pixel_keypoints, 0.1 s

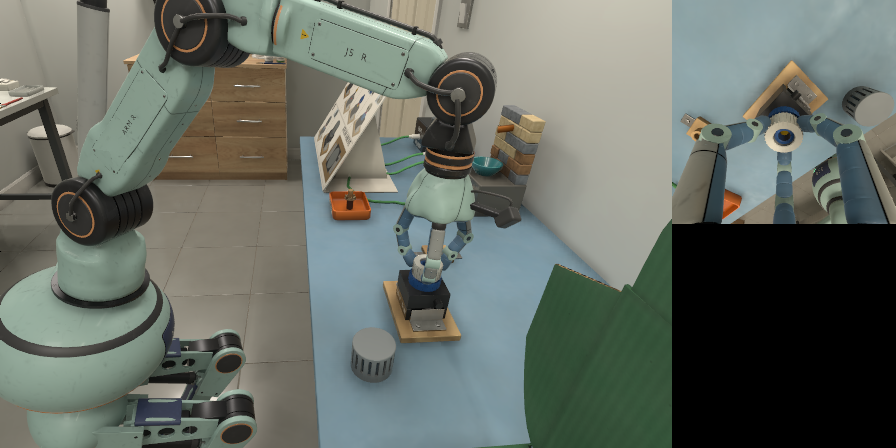R 135 60 583, -5 87 50, -95 12 -30, 34, tips 0 -25 146, 22 12 146, -21 13 147. Base. Camera 431, 4 -86 -50

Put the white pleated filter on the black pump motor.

R604449499601556496578562503t500503499i496498499m505498498 B500500500
